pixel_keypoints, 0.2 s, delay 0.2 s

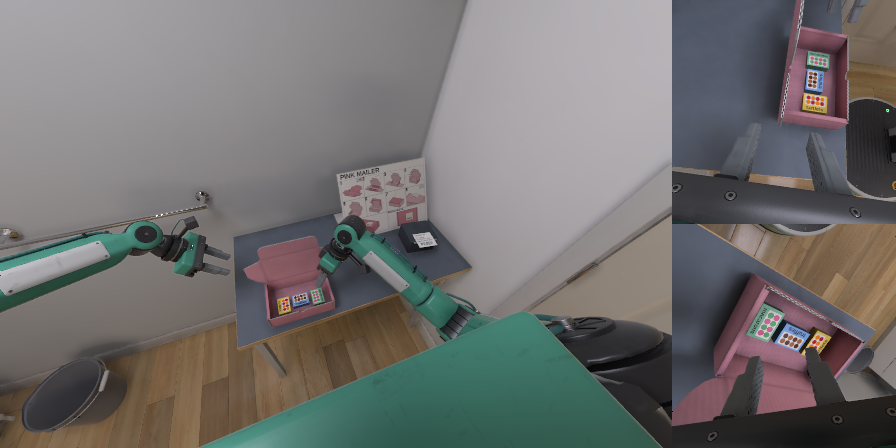R -40 174 717, -38 74 55, -45 37 -81, 42. L -329 119 665, 62 41 67, 28 69 -67, 46. Base. Camera 1557, 0 -70 -72

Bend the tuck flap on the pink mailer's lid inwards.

R521526521500564472489559494 L367546562405576561406554548 B500500500
